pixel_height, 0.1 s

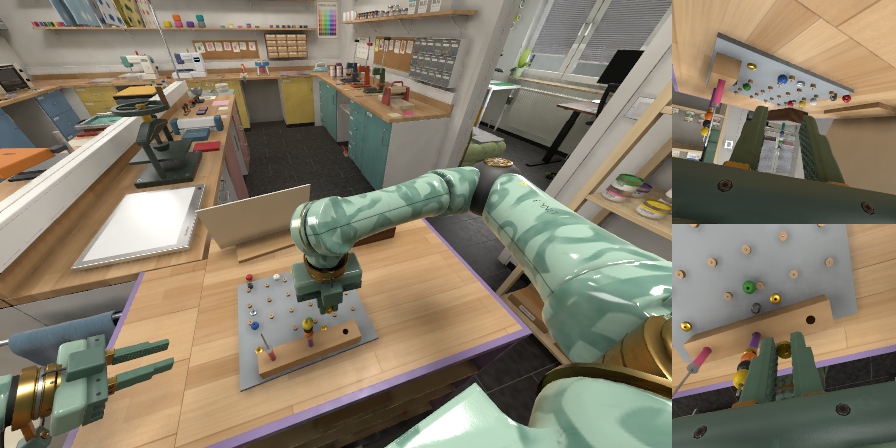R -15 412 232, 0 100 0, 97 0 26, 14. L -311 441 151, 63 57 53, -64 0 77, 30. Base. Head -25 41. Camera 552, 0 65 76, 100 0 0

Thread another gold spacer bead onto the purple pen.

R315303179499506500486 L161355111 B500500500
